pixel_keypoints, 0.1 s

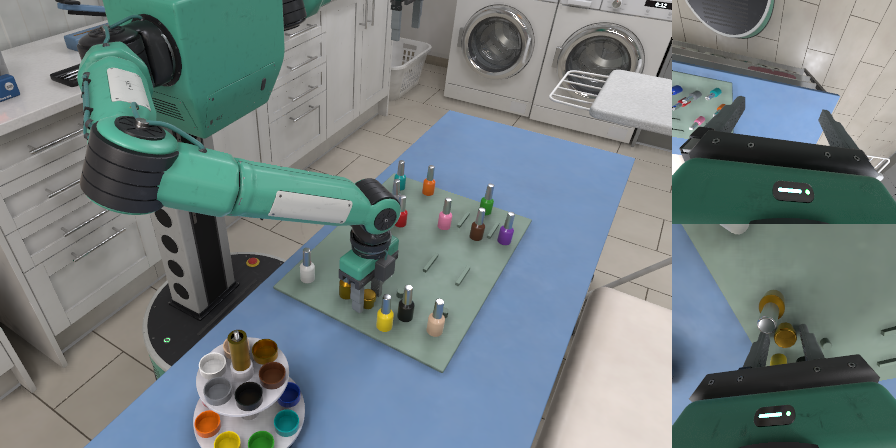R 58 136 955, 0 79 61, 66 -46 59, 44. L 179 -498 1317, 0 79 61, 52 -52 68, 110. Base. Camera 721, 1 -79 -61

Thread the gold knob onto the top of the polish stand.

R533534500526613512535602488 L573138500 B500500500
